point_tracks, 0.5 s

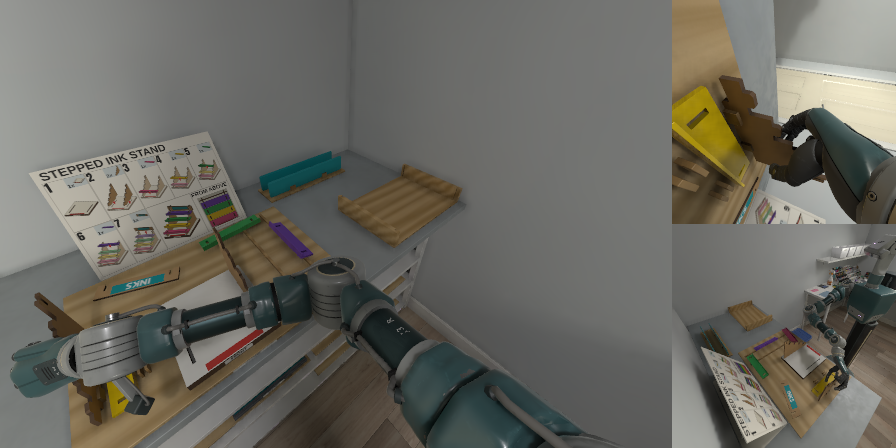R -479 235 464, -54 5 84, -76 41 -51, 40, tips 15 18 125, 24 72 126, 6 73 125, -10 40 66, -22 39 59. Base. Head -21 40. Camera 561, 0 -77 -64
0: (43.0, 384.8, 0.363)
1: (91.4, 342.0, 0.479)
2: (49.3, 364.0, 0.449)
3: (0.015, 0.018, 0.125)
4: (0.024, 0.072, 0.126)
5: (0.006, 0.073, 0.125)
6: (-0.010, 0.040, 0.066)
7: (-0.022, 0.039, 0.059)
base: (0.000, 0.000, 0.000)
head: (-0.366, 0.692)

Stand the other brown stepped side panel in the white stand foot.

0: (46.0, 381.3, 0.371)
1: (86.2, 343.5, 0.482)
2: (58.8, 357.8, 0.462)
3: (0.015, 0.028, 0.125)
4: (0.024, 0.061, 0.126)
5: (0.006, 0.063, 0.125)
7: (-0.021, 0.039, 0.059)
head: (-0.364, 0.693)
